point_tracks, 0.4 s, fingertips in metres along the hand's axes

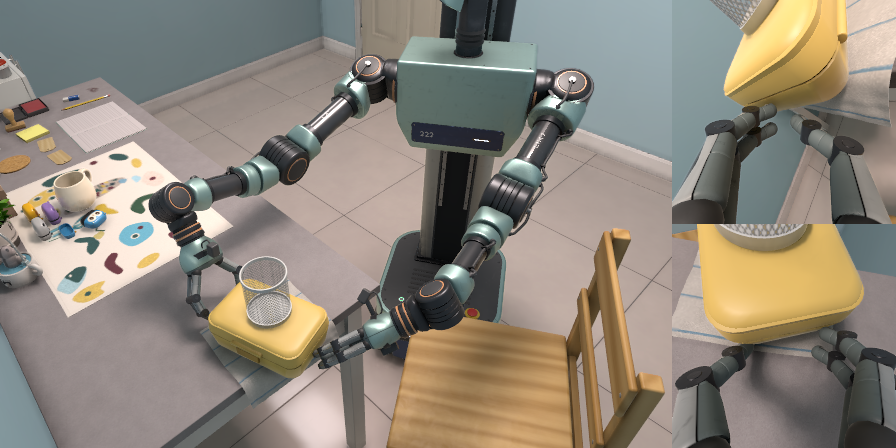R -226 165 1027, 45 89 12, -65 41 -64, 68, tips 0 -43 145, 12 46 146, -12 39 146. L -19 249 936, -88 45 17, 24 12 96, 14, tips 0 16 146, 12 -16 148, -12 -15 147. Camera 814, -5 -76 -65
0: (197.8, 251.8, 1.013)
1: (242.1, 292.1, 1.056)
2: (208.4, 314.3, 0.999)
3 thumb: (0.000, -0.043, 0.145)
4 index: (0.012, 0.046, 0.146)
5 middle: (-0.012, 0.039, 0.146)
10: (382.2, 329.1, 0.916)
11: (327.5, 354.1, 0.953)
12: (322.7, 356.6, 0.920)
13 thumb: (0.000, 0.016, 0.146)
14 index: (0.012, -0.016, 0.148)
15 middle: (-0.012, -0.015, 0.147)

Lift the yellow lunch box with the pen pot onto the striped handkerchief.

0: (198.9, 253.6, 1.014)
1: (238.3, 296.7, 1.049)
2: (216.6, 311.7, 1.011)
3 thumb: (0.000, -0.027, 0.143)
4 index: (0.012, 0.030, 0.145)
5 middle: (-0.012, 0.028, 0.145)
10: (381.2, 329.3, 0.919)
11: (326.9, 353.8, 0.958)
12: (321.6, 356.4, 0.922)
14 index: (0.012, -0.021, 0.149)
15 middle: (-0.012, -0.015, 0.146)
